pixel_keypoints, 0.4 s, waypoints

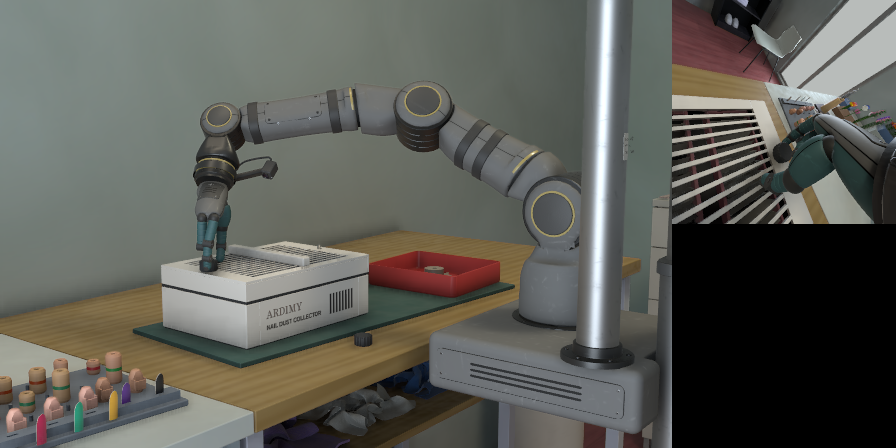R -180 51 1372, 1 99 15, -17 15 -97, 30, tips 12 11 104, 11 72 105, 5 36 62. Base. Camera 385, -1 -99 -15

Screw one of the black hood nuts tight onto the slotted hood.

R370430501378545499369554502t500500500i501491500m500500499 B500500500
